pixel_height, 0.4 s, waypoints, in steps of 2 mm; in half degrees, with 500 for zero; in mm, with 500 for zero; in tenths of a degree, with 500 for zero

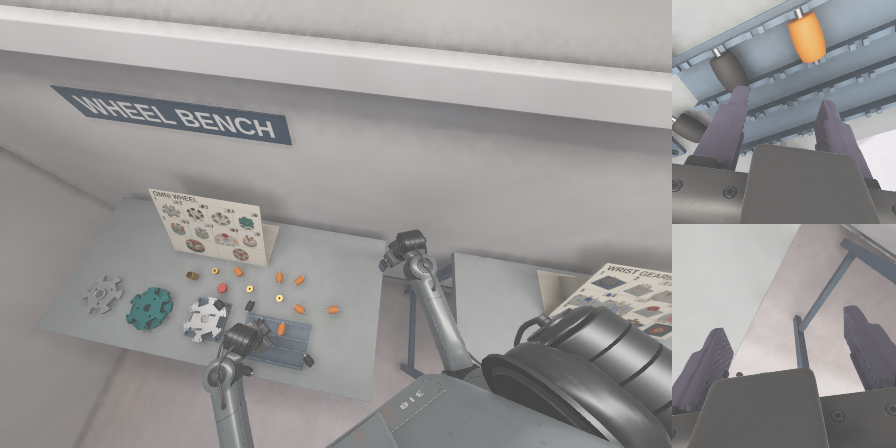R 217 827 225, 0 100 0, 88 0 47, 94. L -246 864 -30, 0 100 1, 71 1 -70, 57. Base. Camera 1809, 0 91 42, 100 0 0

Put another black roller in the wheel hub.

R392261491 L305360460500506500500 B500500500
